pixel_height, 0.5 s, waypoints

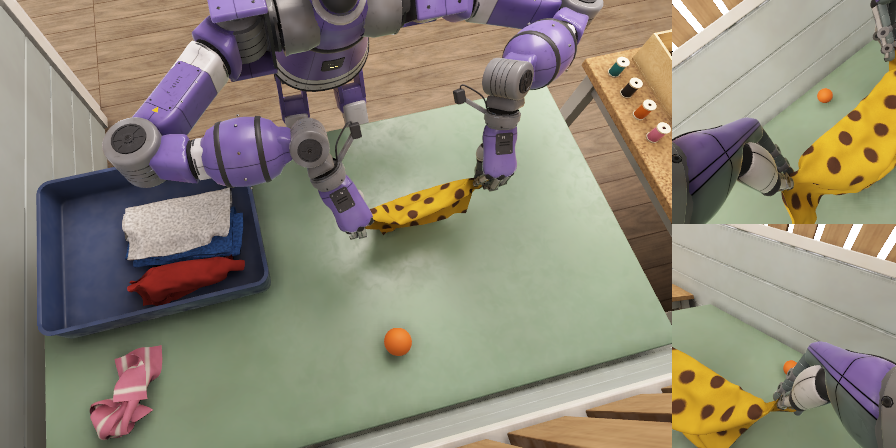R 64 840 339, 26 96 9, 41 -2 -91, 0, tips 12 45 125, 21 49 125, 2 50 127, -12 47 122. L 310 854 441, -2 100 -1, -12 0 99, 0, tips 13 -39 125, 20 -51 126, 3 -50 125, -13 -47 122. Base. Camera 1040, 1 93 37, 100 -1 0

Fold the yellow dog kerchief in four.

R376241170499493503500t506527488i498483492m503491494 L480184151501497497500t504471487i500519492m501507496r500499500 B500500500
